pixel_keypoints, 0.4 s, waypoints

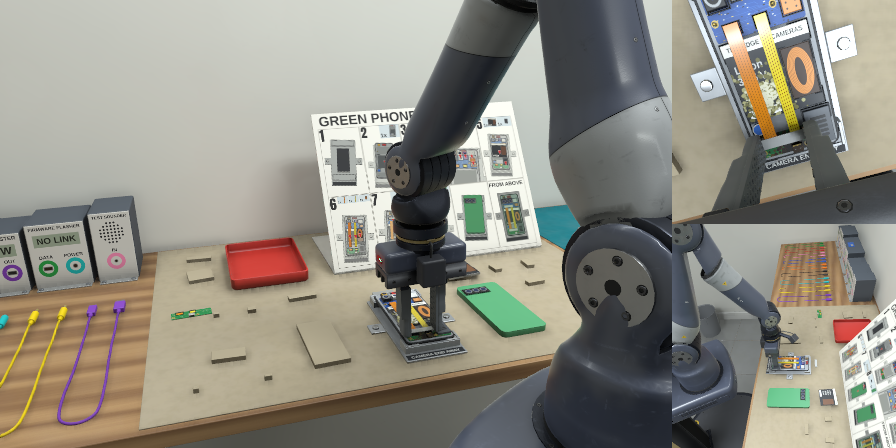R 117 137 769, 6 94 35, 96 -14 22, 34. Base. Camera 427, -3 -94 -34

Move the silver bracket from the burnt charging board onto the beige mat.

R569512472563638478577634468 B501500500
